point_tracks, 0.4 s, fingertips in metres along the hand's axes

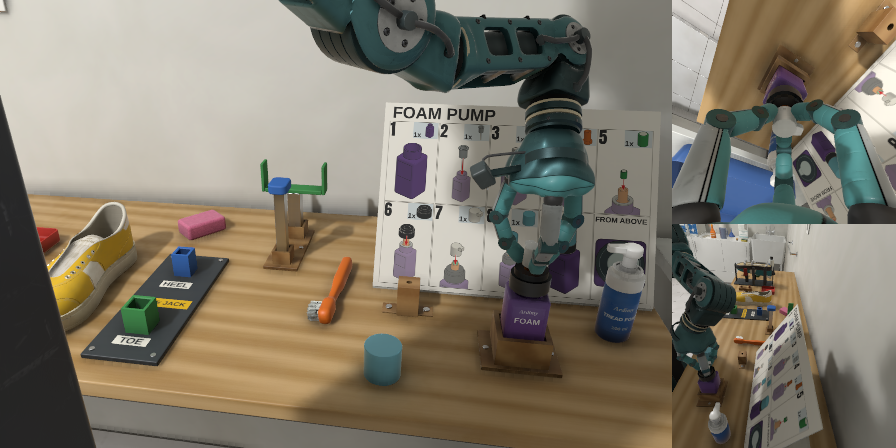R 243 40 676, 1 90 43, 14 -43 89, 17, tips 0 -16 151, 15 9 150, -15 8 150. Base. Camera 482, -1 -90 -44
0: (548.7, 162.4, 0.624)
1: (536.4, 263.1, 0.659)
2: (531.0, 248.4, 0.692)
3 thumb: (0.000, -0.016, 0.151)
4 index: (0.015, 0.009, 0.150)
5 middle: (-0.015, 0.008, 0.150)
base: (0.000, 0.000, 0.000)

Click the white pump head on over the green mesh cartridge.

0: (548.8, 164.3, 0.625)
1: (533.9, 261.9, 0.667)
2: (531.0, 252.5, 0.688)
3 thumb: (0.000, -0.013, 0.150)
4 index: (0.010, 0.006, 0.148)
5 middle: (-0.010, 0.006, 0.149)
